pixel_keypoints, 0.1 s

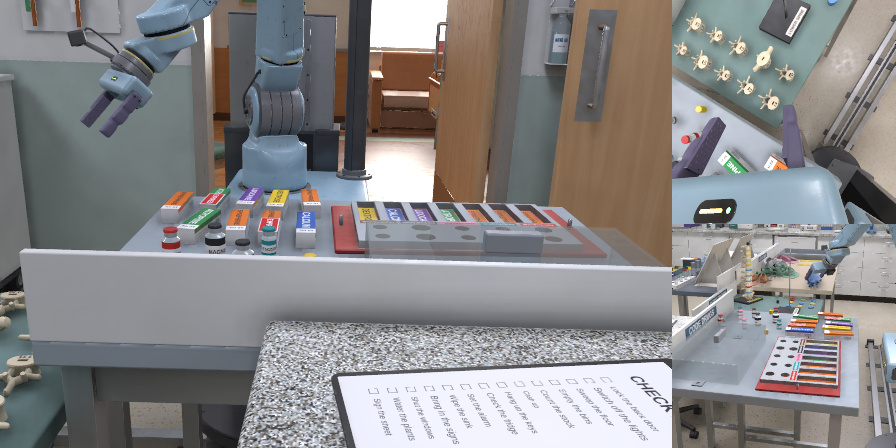R -389 -166 1019, -58 79 -18, -63 -29 72, 72. Base. Camera 1189, 3 -95 -30

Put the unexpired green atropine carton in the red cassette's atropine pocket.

R311266508286364511252343493 B500500500
